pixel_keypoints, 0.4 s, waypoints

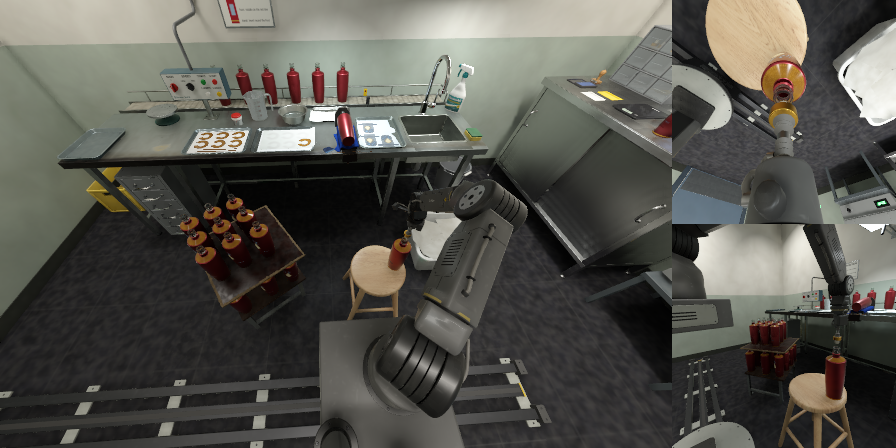R 316 40 975, 0 62 79, 48 -69 54, 0. Base. Camera 1269, 0 -62 -79

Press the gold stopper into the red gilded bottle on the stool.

R575499549567525544569520544
